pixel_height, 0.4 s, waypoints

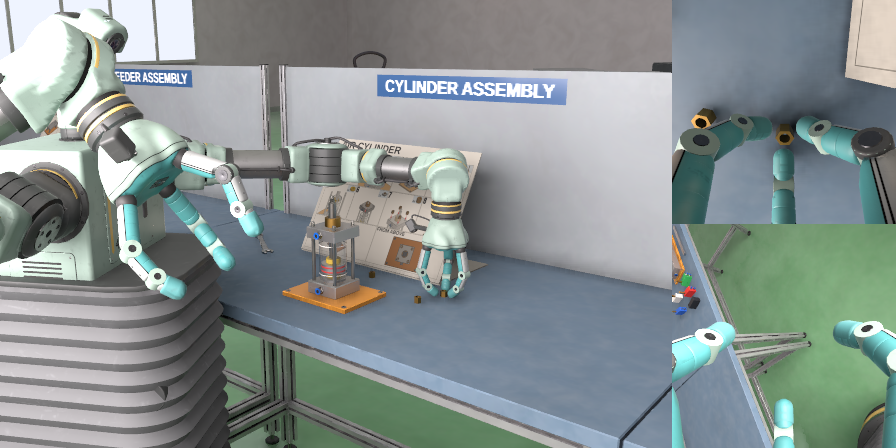R -119 197 670, 62 75 -24, -70 66 27, 86, tips 0 -51 147, 45 25 147, -45 25 147. L 211 487 1391, 0 100 0, 30 0 96, 23, tips 0 20 147, 17 -10 146, -17 -10 147. Base. Camera 504, 0 24 97, 100 2 0

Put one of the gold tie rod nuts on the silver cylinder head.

R215254307500500500501t500499500i500500500m499500500 L443289013500500500494t500495500i496502500m504503500 B500500500
